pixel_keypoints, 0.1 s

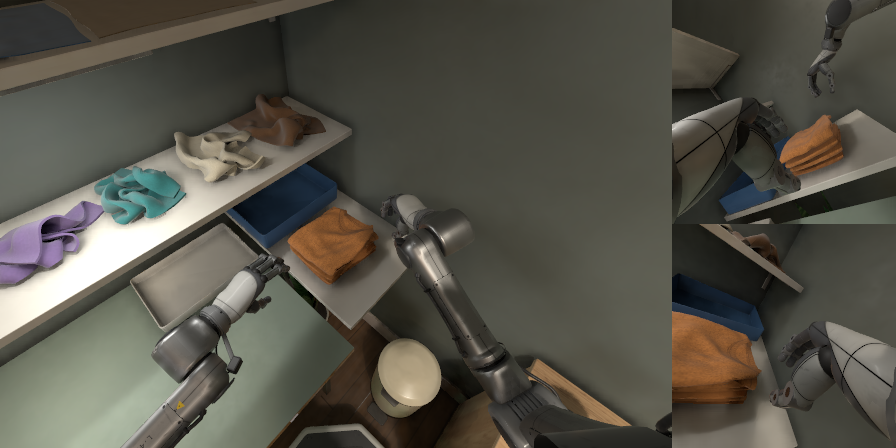R 148 -1 783, -15 39 91, -22 -91 35, 47, tips 13 19 134, 25 83 136, 6 83 136, -11 83 131. L -145 144 692, 35 5 93, -40 91 10, 74, tips 11 -6 134, 25 -96 135, 6 -96 135, -12 -97 131. Base. Camera 1623, 0 -65 -76

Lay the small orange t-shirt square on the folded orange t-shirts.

R572483501557524510550484502t500499500i500500500m500500500r500500500 L406601499432612499446564500t500500500i500500500m500500500r500500500 B500500500
